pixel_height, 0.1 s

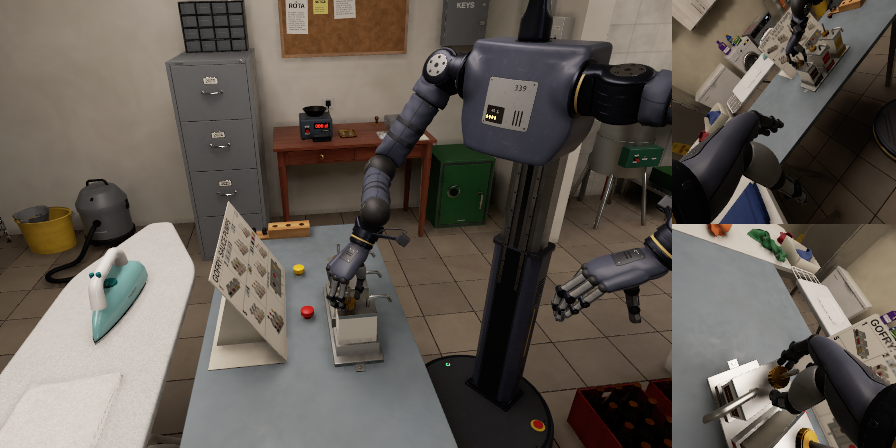R 19 652 859, -1 100 2, -72 1 -69, 39, tips 15 19 124, 24 74 126, 6 74 125, -10 41 63, -22 40 56. L 429 480 589, 0 100 0, 97 0 -25, 96, tips 15 12 123, 21 -106 124, 4 -106 125, -13 -107 122, -28 -104 102. Base. Camera 807, -1 46 89, 100 2 0

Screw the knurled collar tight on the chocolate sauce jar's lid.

R348299154499447499499t500500500i500500500m500500500r500500501l501498503 L595311327
